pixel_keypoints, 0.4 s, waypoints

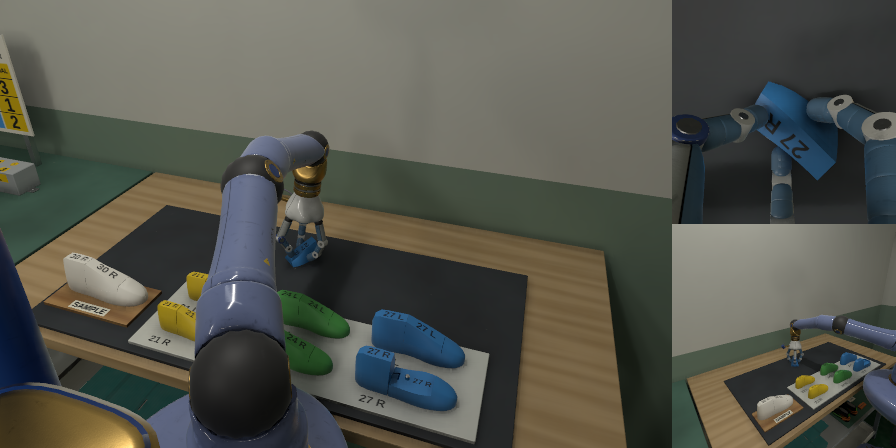R -82 61 1238, -12 88 46, 86 -14 50, 39, tips 0 -23 145, 27 13 146, -26 12 146. Base. Camera 731, 0 -85 -52

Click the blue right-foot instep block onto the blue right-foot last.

R468448484455521488472516482t500500500i494499498m506499498 B500500500
